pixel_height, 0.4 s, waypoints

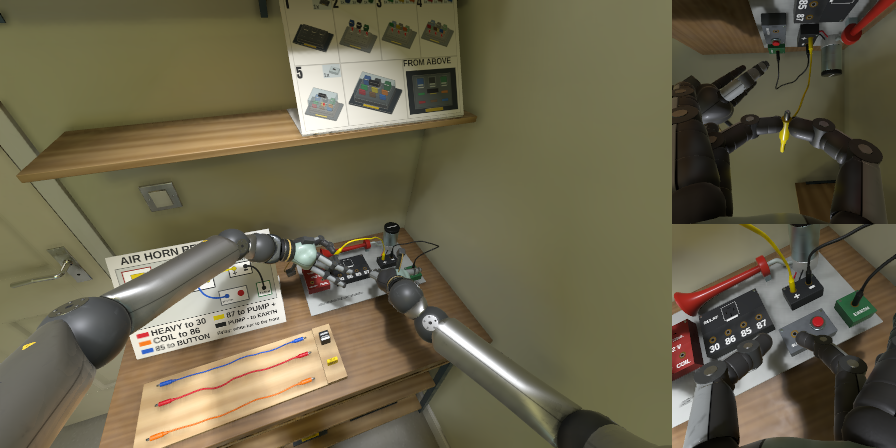R 157 671 559, -2 60 80, 99 11 -6, 23, tips 0 -21 144, 23 100 131, 0 20 147, -23 99 132. L 4 587 556, 84 44 32, -30 -11 95, 4, tips 0 13 129, 23 -88 141, 0 -8 131, -23 -78 145. Base. Camera 791, 0 64 76, 100 0 0

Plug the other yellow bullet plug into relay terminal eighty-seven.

R378279152506472523501t500500500i500502499m500500500r500502497 L338273158516497489496t500496497i500499500m500507496r500501500 B500500500
